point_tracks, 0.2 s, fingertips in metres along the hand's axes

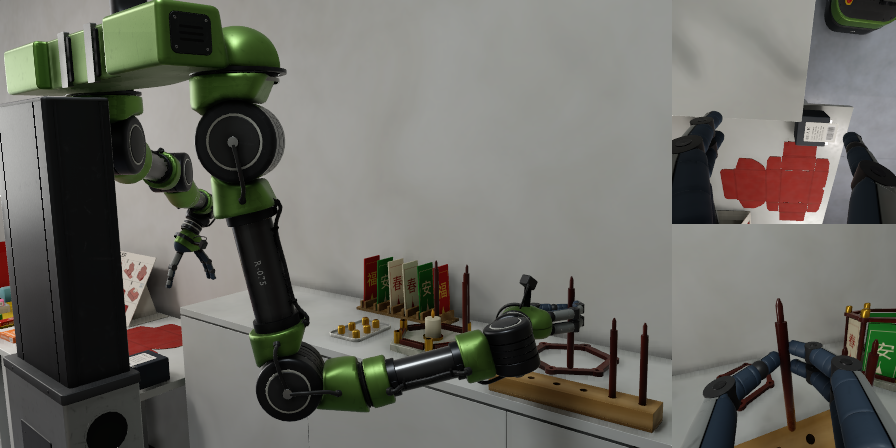R 421 157 1149, 85 -11 52, 53 10 -84, 6, tips 0 -11 145, 12 12 147, -12 12 146. L -447 169 1951, 3 99 14, -71 12 -70, 126, tips 0 75 145, 12 -74 147, -12 -74 147. Base. Camera 509, -3 -99 -14
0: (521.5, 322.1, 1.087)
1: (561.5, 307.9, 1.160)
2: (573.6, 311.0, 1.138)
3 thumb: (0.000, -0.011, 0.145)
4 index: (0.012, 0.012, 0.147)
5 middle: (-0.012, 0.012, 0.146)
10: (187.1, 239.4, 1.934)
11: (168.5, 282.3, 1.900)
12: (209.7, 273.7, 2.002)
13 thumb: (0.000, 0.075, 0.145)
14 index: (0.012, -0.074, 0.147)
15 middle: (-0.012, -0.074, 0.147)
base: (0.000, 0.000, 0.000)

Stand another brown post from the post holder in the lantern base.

0: (492.8, 312.2, 1.128)
1: (528.1, 297.6, 1.209)
2: (537.3, 299.4, 1.194)
3 thumb: (0.000, 0.004, 0.137)
4 index: (0.012, 0.000, 0.141)
5 middle: (-0.012, -0.001, 0.141)
10: (187.0, 239.4, 1.935)
11: (168.4, 282.3, 1.900)
12: (209.7, 273.7, 2.002)
